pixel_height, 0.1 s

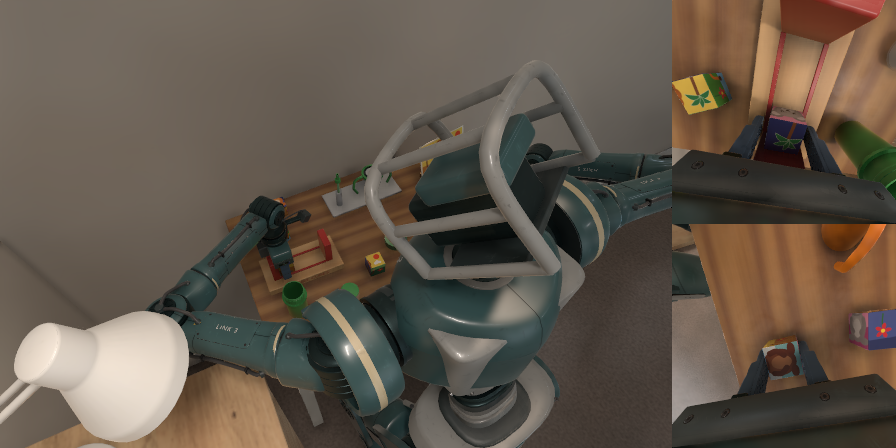R 386 944 718, -18 98 -9, -41 1 91, 39. L -191 925 589, 1 100 0, 38 0 -93, 56. Base. Camera 969, -5 79 61, 100 6 0

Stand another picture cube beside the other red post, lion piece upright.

R501219028500500500495 L282263049 B500500500
